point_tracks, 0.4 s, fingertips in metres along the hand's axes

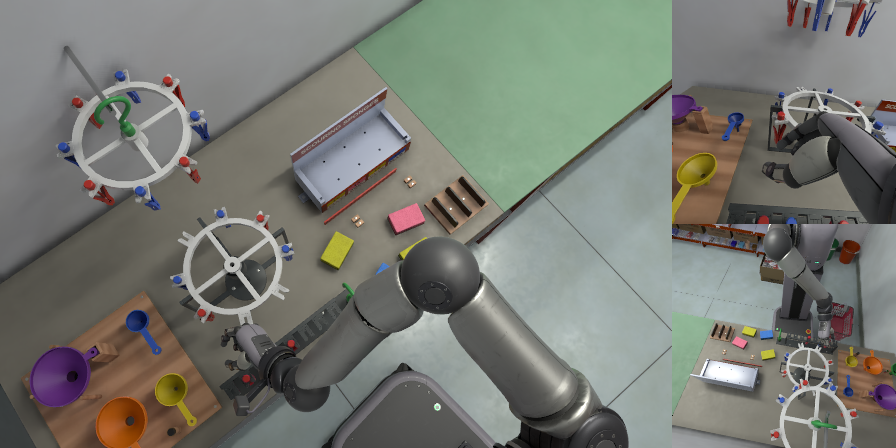R -190 225 904, -62 40 67, -29 -91 28, 12, tips 13 22 105, 13 57 105, 6 37 62, -8 34 55. Base. Camera 1092, 0 -29 -96
0: (262.5, 333.9, 0.823)
1: (228.7, 360.9, 0.899)
2: (224.3, 342.7, 0.908)
3 thumb: (0.013, 0.022, 0.105)
4 index: (0.013, 0.057, 0.105)
5 middle: (0.006, 0.037, 0.062)
6 ring: (-0.008, 0.034, 0.055)
base: (0.000, 0.000, 0.000)

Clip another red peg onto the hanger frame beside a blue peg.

0: (282.7, 374.3, 0.845)
1: (244.5, 385.4, 0.927)
2: (244.8, 366.7, 0.937)
4 index: (0.012, 0.057, 0.105)
5 middle: (0.006, 0.037, 0.061)
6 ring: (-0.008, 0.034, 0.054)
